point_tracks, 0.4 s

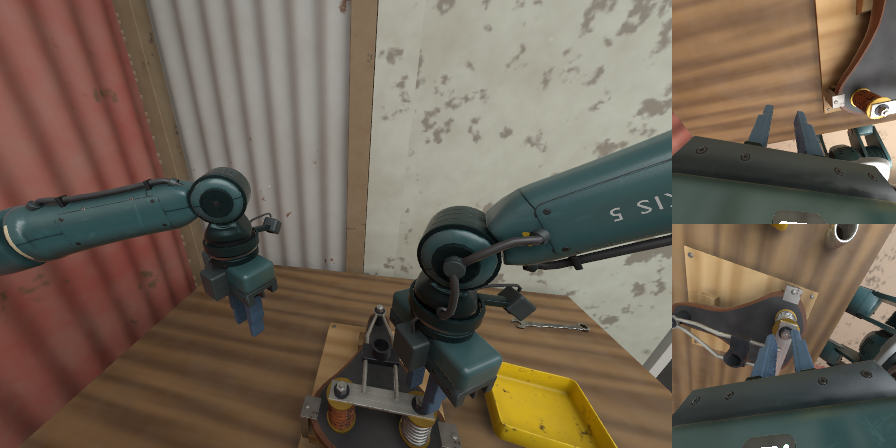R 110 210 296, 0 91 41, 35 38 -86, 21. L -140 155 375, 1 92 40, 80 23 -55, 31. Base. Camera 465, 0 -92 -40
0: (439.1, 317.8, 0.247)
1: (411.8, 373.4, 0.314)
2: (433.4, 405.5, 0.279)
10: (234.5, 254.8, 0.327)
11: (257.7, 326.8, 0.361)
12: (239.0, 312.2, 0.389)
base: (0.000, 0.000, 0.000)

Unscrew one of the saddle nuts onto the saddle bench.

0: (438.0, 326.6, 0.249)
1: (411.1, 380.1, 0.316)
2: (432.4, 412.7, 0.281)
10: (234.5, 255.0, 0.327)
11: (257.7, 327.0, 0.361)
12: (239.0, 312.4, 0.389)
